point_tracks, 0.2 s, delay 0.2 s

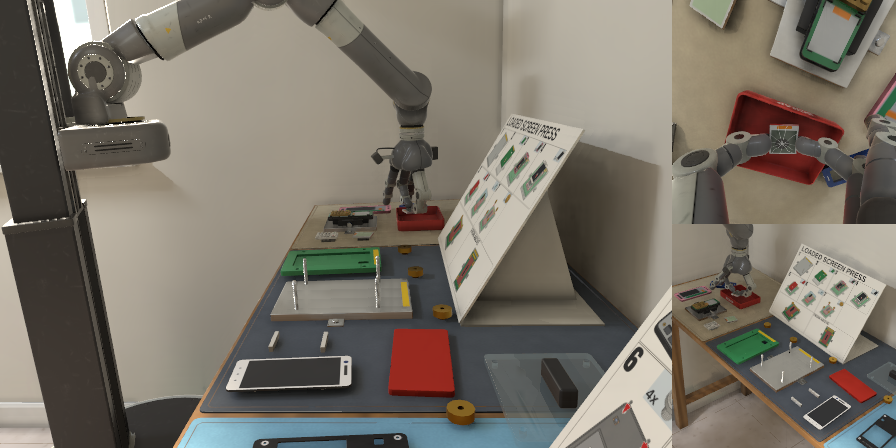R 190 -36 1254, 5 96 28, -23 -26 94, 28, tips 0 -27 158, 30 110 168, 0 24 160, -30 110 168. Camera 326, -6 -97 -25
0: (411.1, 160.6, 1.220)
1: (415.1, 210.9, 1.231)
2: (407.9, 206.3, 1.276)
3: (0.000, -0.027, 0.158)
4: (0.030, 0.110, 0.168)
5: (0.000, 0.024, 0.160)
6: (-0.030, 0.110, 0.168)

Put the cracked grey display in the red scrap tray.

0: (411.3, 171.4, 1.226)
1: (414.4, 220.6, 1.244)
2: (409.3, 217.1, 1.276)
3: (0.000, -0.025, 0.157)
4: (0.030, 0.109, 0.169)
5: (0.000, 0.021, 0.159)
6: (-0.030, 0.109, 0.169)
